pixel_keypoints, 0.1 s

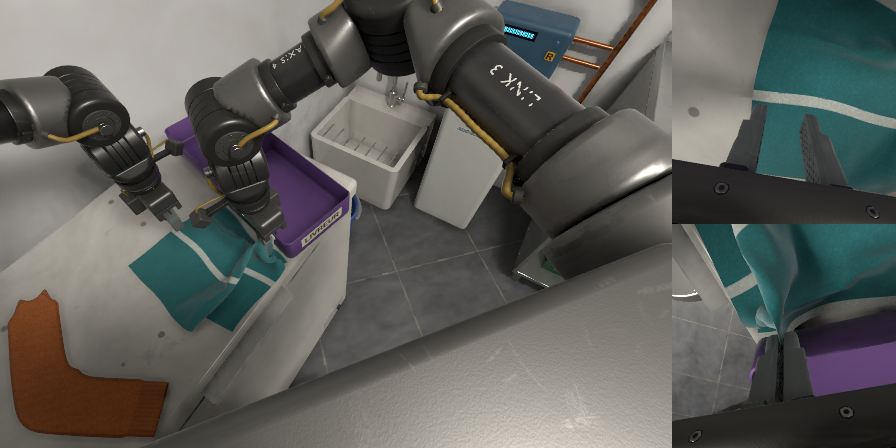R -141 25 645, 0 54 84, -71 -59 38, 2. L -341 -10 682, 0 53 84, 74 57 -36, 30. Base. Camera 1488, 0 -54 -84

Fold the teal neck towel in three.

R414463499430522501424514498 L300475506336536504323516504 B500500500
